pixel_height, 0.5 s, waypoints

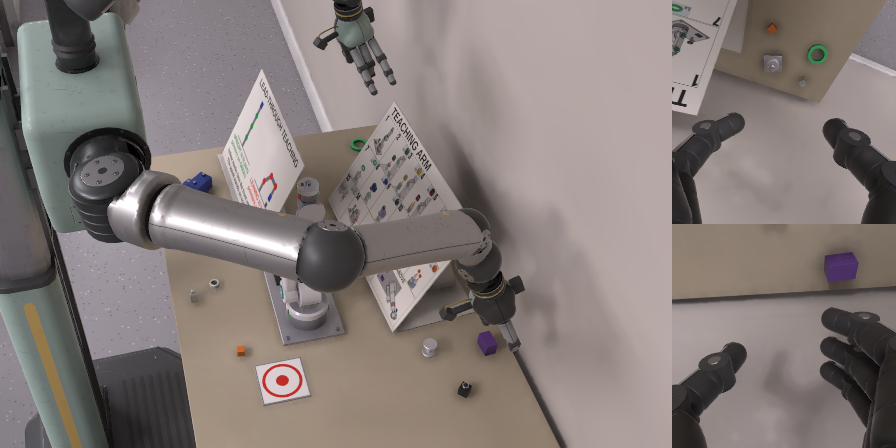R 347 1258 992, 36 93 12, -28 -1 96, 55, tips 0 -38 145, 23 35 146, 0 35 147, -23 35 147. L 83 1114 1613, 18 98 11, -52 0 86, 59, tips 0 39 145, 23 -98 133, 0 -37 146, -23 -103 129. Base. Camera 1432, 2 71 71, 100 -3 0

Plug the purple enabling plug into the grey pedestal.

R493321077499499500501t500500500i500500500m500500500r500500500 L358065317500500500501t500500500i500496496m500500500r500501501 B500500500
